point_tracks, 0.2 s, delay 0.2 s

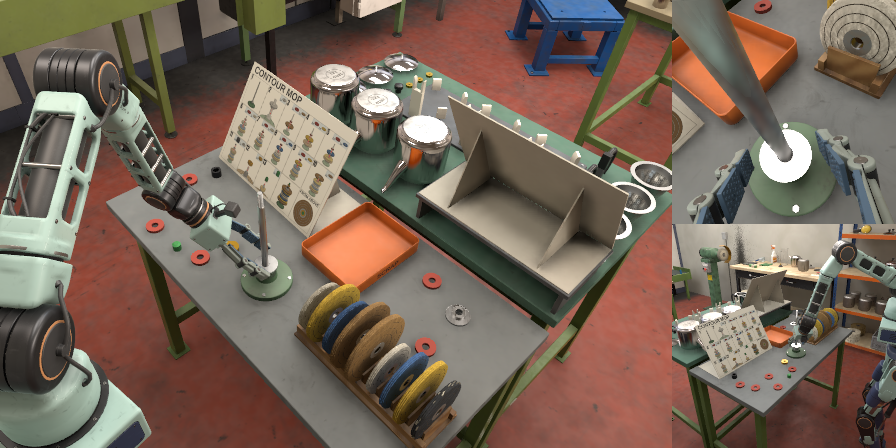R -172 79 1265, 61 53 59, 6 71 -70, 73. Base. Camera 1046, 4 -70 -71
0: (221.6, 230.2, 1.194)
1: (260.6, 242.5, 1.298)
2: (259.2, 273.3, 1.232)
base: (0.000, 0.000, 0.000)

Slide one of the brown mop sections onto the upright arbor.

0: (204.7, 225.6, 1.143)
1: (242.5, 246.9, 1.237)
2: (243.1, 264.3, 1.199)
